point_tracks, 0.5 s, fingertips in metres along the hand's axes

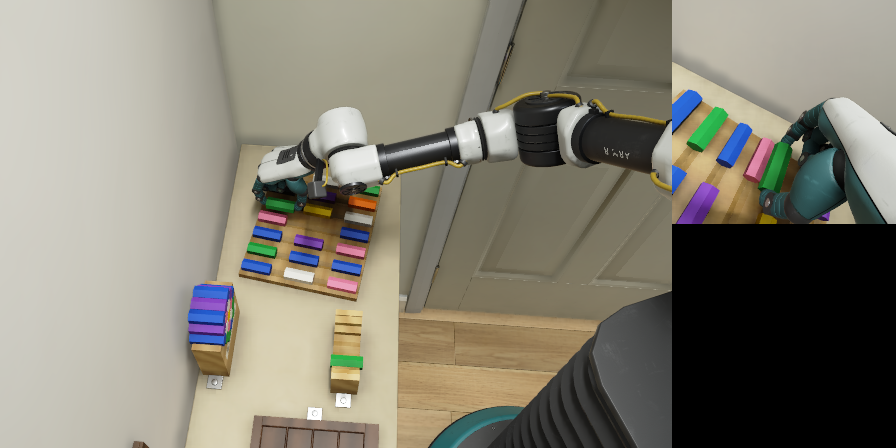R -103 -41 1173, -4 57 82, -98 -19 8, 31, tips 15 14 124, 15 78 125, 6 43 70, -10 40 62, -21 39 56. Camera 1040, 2 -53 -85
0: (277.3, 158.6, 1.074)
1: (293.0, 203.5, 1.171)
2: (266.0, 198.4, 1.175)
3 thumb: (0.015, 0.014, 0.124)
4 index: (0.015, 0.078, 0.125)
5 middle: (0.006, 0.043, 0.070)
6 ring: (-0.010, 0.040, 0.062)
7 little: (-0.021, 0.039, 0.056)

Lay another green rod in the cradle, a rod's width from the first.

0: (295.9, 208.8, 0.996)
1: (307.5, 251.3, 1.094)
2: (286.5, 248.5, 1.096)
3 thumb: (0.016, 0.022, 0.123)
4 index: (0.016, 0.071, 0.125)
5 middle: (0.006, 0.044, 0.065)
6 ring: (-0.010, 0.041, 0.058)
7 little: (-0.021, 0.040, 0.053)
